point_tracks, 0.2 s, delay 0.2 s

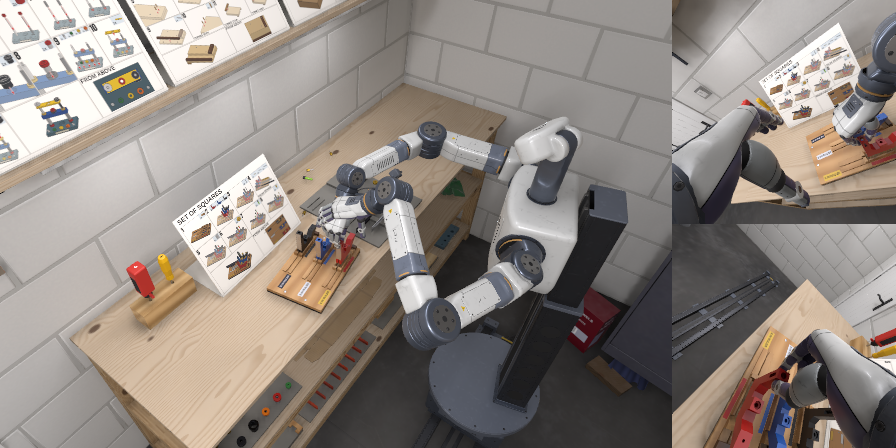R 11 62 1529, 0 73 69, -46 61 -64, 3, tips 15 33 124, 16 57 125, 7 45 63, -10 43 56, -22 42 51. L 19 6 1305, -15 66 73, 92 37 -14, 96, tips 15 12 123, 21 -106 124, 4 -106 125, -13 -107 122, -28 -104 102. Base. Camera 1253, -1 -72 -70
0: (338.6, 214.7, 1.447)
1: (340.1, 239.9, 1.537)
2: (336.8, 244.4, 1.522)
3: (0.015, 0.033, 0.124)
4: (0.016, 0.057, 0.125)
5: (0.007, 0.045, 0.063)
6: (-0.010, 0.043, 0.056)
7: (-0.022, 0.042, 0.051)
10: (349.6, 194.5, 1.217)
11: (361.4, 233.1, 1.297)
12: (322.6, 217.6, 1.313)
13: (0.015, 0.012, 0.123)
14: (0.021, -0.106, 0.124)
15: (0.004, -0.106, 0.125)
16: (-0.013, -0.107, 0.122)
17: (-0.028, -0.104, 0.102)
base: (0.000, 0.000, 0.000)

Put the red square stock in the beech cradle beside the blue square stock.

0: (338.8, 215.9, 1.448)
1: (339.7, 241.4, 1.537)
2: (336.9, 245.3, 1.524)
3: (0.020, 0.069, 0.105)
4: (0.024, 0.022, 0.104)
6: (-0.010, 0.043, 0.055)
10: (350.0, 194.0, 1.218)
11: (361.7, 232.6, 1.297)
12: (323.0, 217.1, 1.314)
